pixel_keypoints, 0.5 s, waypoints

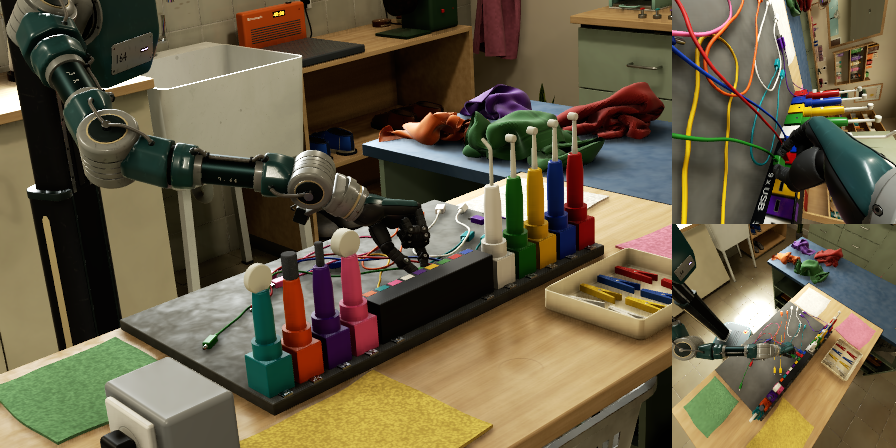R 131 66 1686, 51 85 -11, 73 -36 58, 4, tips 14 33 124, 18 59 125, 6 45 63, -10 43 56, -22 42 51. Base. Camera 710, -8 -94 -34

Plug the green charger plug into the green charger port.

R536463505570561505578555504t505525490i502476489m500500500r500500500l500500500
